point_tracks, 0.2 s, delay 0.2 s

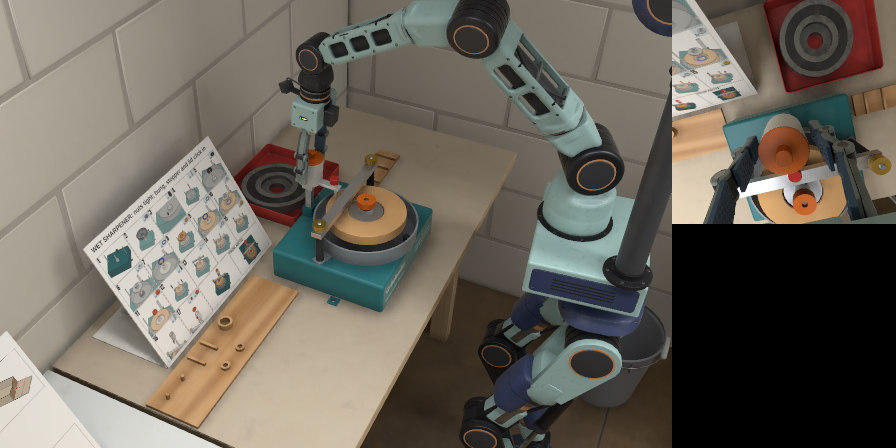R -56 -130 1754, -7 74 67, 44 -58 69, 72. Base. Camera 2032, 1 -76 -64
0: (312.4, 119.3, 1.674)
1: (299.9, 175.4, 1.722)
2: (319.0, 153.4, 1.786)
base: (0.000, 0.000, 0.000)

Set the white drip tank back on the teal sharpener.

0: (311.8, 116.4, 1.670)
1: (299.0, 173.1, 1.717)
2: (318.8, 150.4, 1.782)
